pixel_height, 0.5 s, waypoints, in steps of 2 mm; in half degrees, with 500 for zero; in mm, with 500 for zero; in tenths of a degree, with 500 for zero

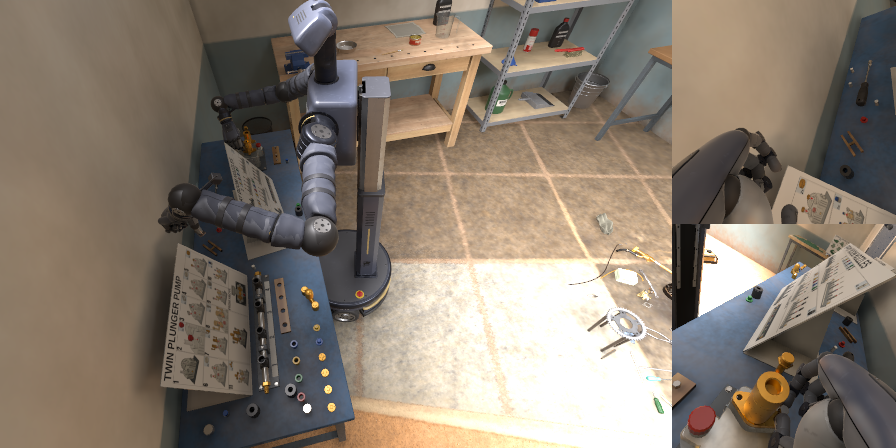R -480 952 1263, 22 98 -1, 27 -7 -96, 0, tips 18 35 106, 19 56 108, 6 45 65, -10 42 58, -22 41 53. L -439 706 569, 0 100 0, 86 0 -52, 23, tips 17 -21 106, 16 -73 108, 6 -44 74, -10 -40 66, -21 -39 60. Base. Camera 1860, -3 77 63, 100 4 0

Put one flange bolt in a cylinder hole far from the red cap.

R243150449500500501499t501504499i500497499m500500500r500501499l500501499 L191229577500500500501t500500500i500500500m500500500r500500500l500500500 B500500500
